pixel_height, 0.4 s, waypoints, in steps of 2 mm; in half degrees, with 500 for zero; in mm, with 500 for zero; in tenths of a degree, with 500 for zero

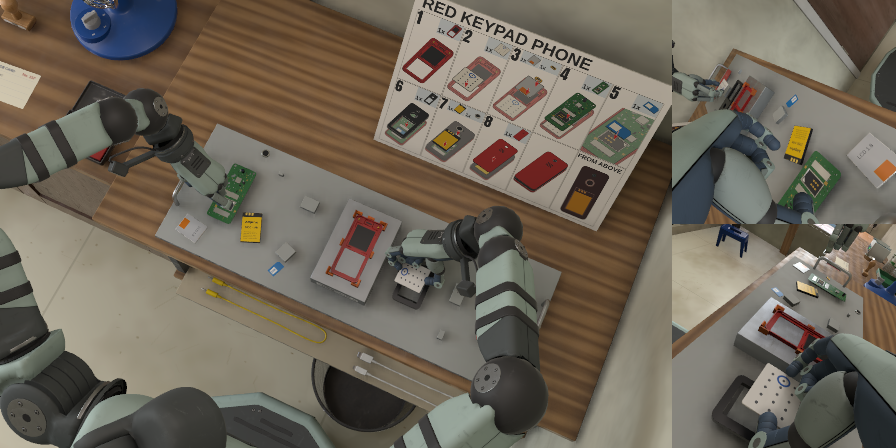R 115 1325 348, -13 93 -36, -88 6 48, 26, tips 13 13 91, 13 65 92, 5 37 59, -8 34 52. L -224 1297 481, -2 100 1, -82 -2 57, 31, tips 13 -9 91, 13 -69 91, 5 -37 62, -9 -34 55. Base. Camera 2201, -1 95 31, 100 1 0

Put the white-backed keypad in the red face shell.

R392270439499552499498t500501500i500498500m500500501r500500501 L206194452500500500499t500500499i500500500m500500500r500500500 B500500500
